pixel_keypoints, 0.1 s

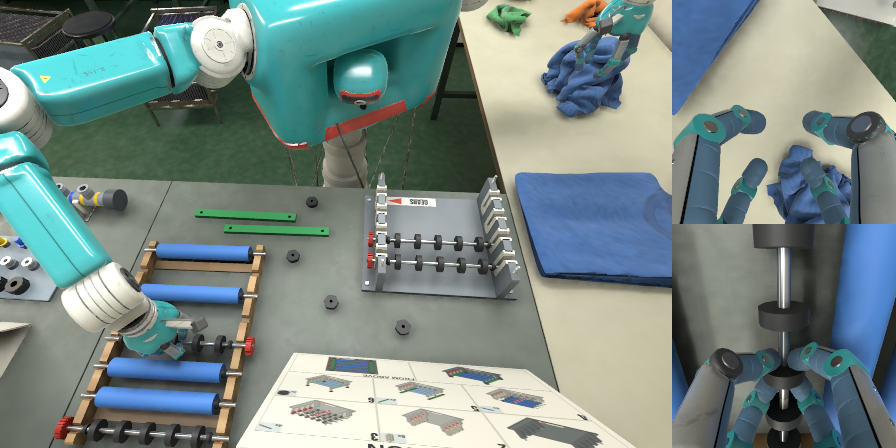R -297 215 619, 3 56 83, -75 56 -35, 11, tips 0 -12 123, 13 0 122, 0 12 123, -13 0 122. L 547 -336 713, 3 57 82, -99 -6 8, 42, tips 0 27 123, 27 0 123, 0 -28 123, -27 0 123. Base. Camera 1417, -3 -56 -83

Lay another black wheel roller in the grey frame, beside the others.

R301629456340658461331669466t500520487i473500482m500471480r525500483 L794169500t500500500i500500500m500500500r500500500 B500500500
